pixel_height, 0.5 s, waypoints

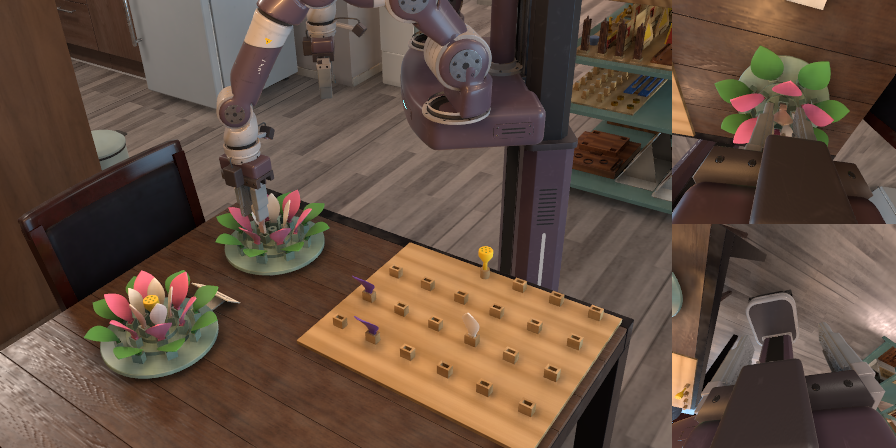R -70 660 1636, 0 100 0, 1 0 100, 94. L -217 757 1242, 3 100 -1, -79 3 61, 30. Base. Camera 872, -4 54 84, 100 7 0

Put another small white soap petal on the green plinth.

R326083211 L255216099501500500471 B500500500
